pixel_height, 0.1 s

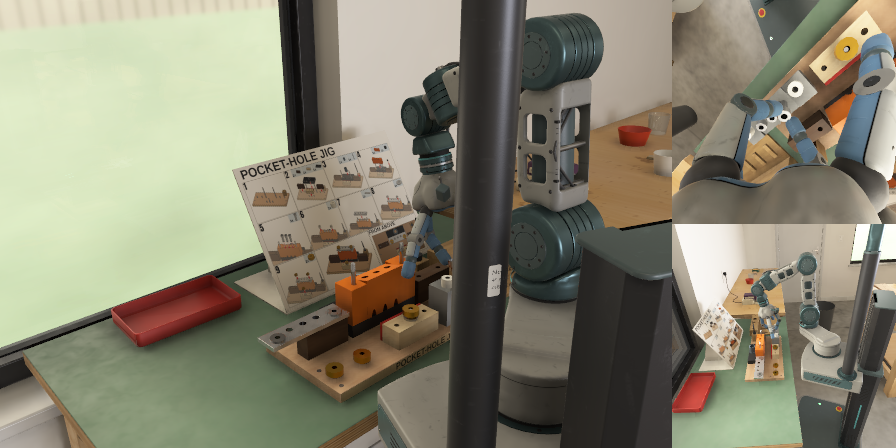R 193 498 1056, 16 97 -20, -63 26 73, 14, tips 0 -16 157, 115 0 145, 0 17 157, -114 0 146. Base. Camera 609, -1 37 93, 100 4 0

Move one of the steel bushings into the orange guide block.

R445244135500500500486t500509496i493500505m500485492r507500505
